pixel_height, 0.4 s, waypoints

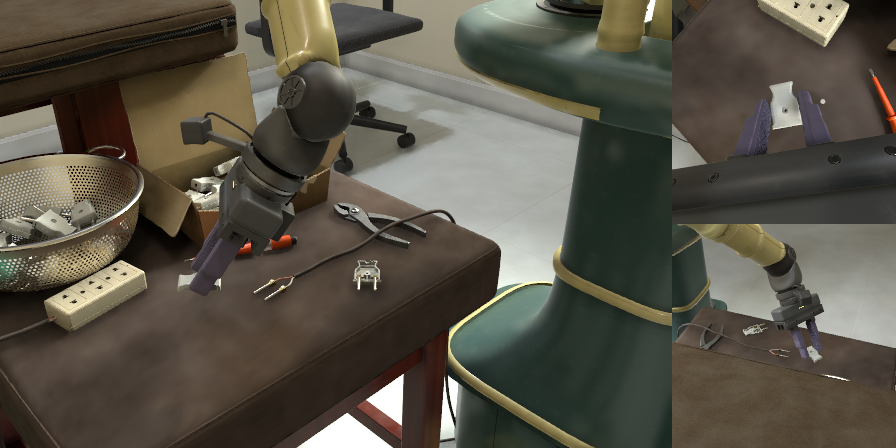R -151 410 628, -57 82 -8, -14 1 99, 30. Camera 464, -1 49 87, 100 2 0

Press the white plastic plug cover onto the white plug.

R246265060500555500470
